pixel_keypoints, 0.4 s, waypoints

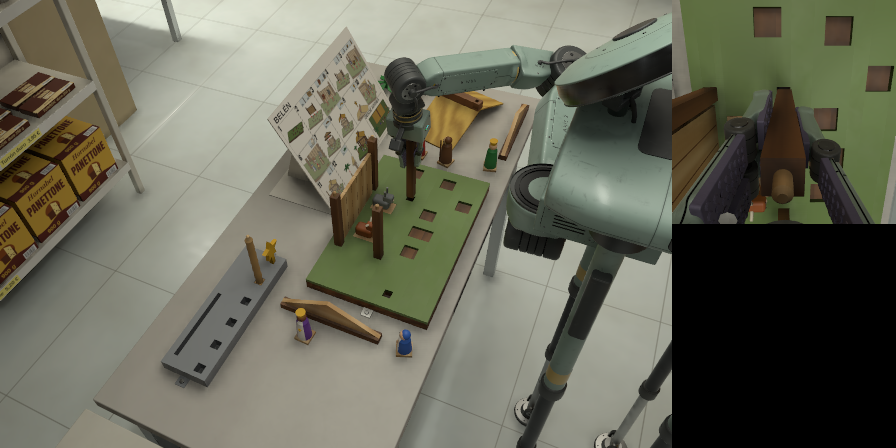R 176 -154 1438, 15 54 83, 89 28 -35, 17. Base. Camera 1142, -7 -67 -74

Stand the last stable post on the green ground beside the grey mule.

R572353504569402502578406507 B500500500
